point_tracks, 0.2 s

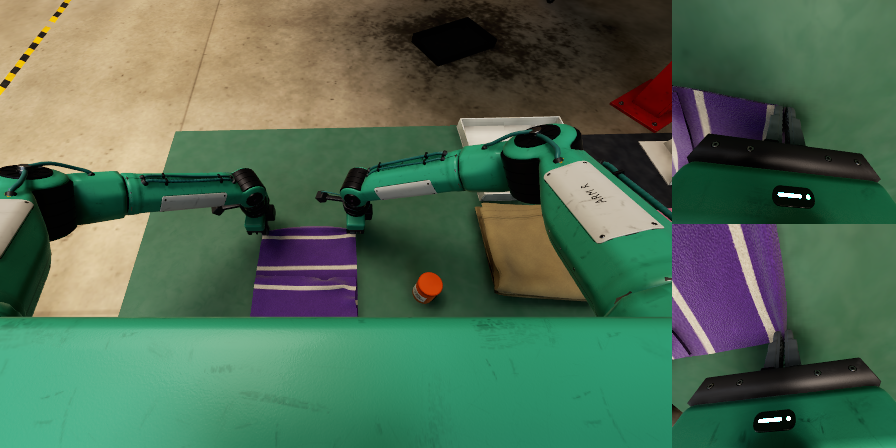R 51 14 921, -1 49 87, 1 -87 49, 4. L -209 17 919, 1 49 87, -1 -87 49, 6. Base. Head 0 60. Camera 1603, 0 -49 -87
0: (354.8, 205.9, 0.816)
1: (352.3, 231.3, 0.915)
2: (352.2, 224.1, 0.927)
10: (254.6, 206.8, 0.815)
11: (264.4, 224.9, 0.926)
12: (263.5, 232.6, 0.913)
base: (0.000, 0.000, 0.000)
head: (0.000, 1.050)

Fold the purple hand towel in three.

0: (354.7, 207.1, 0.818)
1: (352.6, 231.8, 0.917)
2: (352.5, 225.5, 0.928)
10: (254.6, 207.5, 0.816)
11: (264.3, 225.3, 0.927)
12: (263.4, 233.5, 0.914)
